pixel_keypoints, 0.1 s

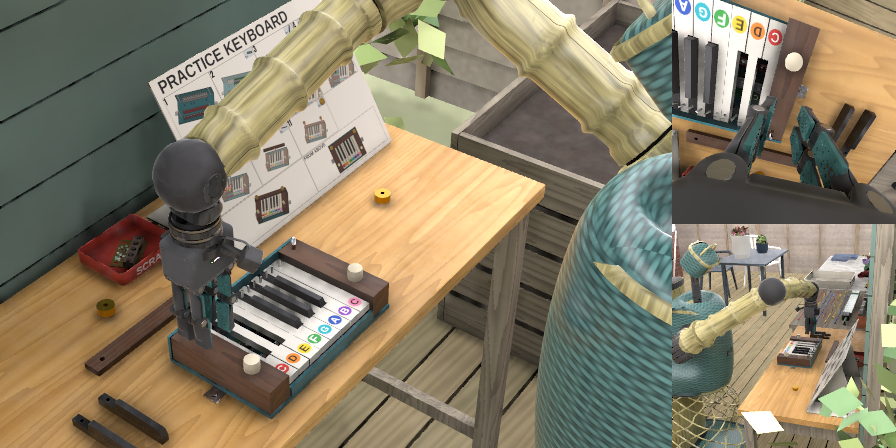R -169 127 1396, 0 79 61, -59 49 -64, 30. Camera 1049, 0 -79 -61

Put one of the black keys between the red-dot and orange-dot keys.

R324571475347662476320696476
